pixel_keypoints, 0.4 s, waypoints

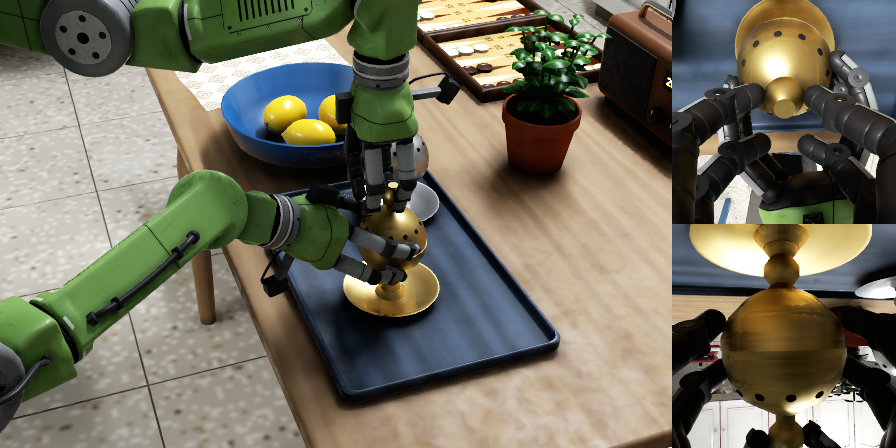R 56 22 1116, 75 15 65, -51 -49 71, 71, tips 19 -43 146, 18 43 147, -18 44 146, -18 -44 146. L 49 -34 1079, 1 81 58, 26 56 -79, 22, tips 18 19 147, 18 -19 147, -18 -16 146, -18 18 146. Camera 754, -1 -82 -58

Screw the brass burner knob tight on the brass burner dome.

R470504500565554502526500499t500500500i500500499m500460490r500540490 L542315505540460511540443498t500485493i500523490m500520491r500481492
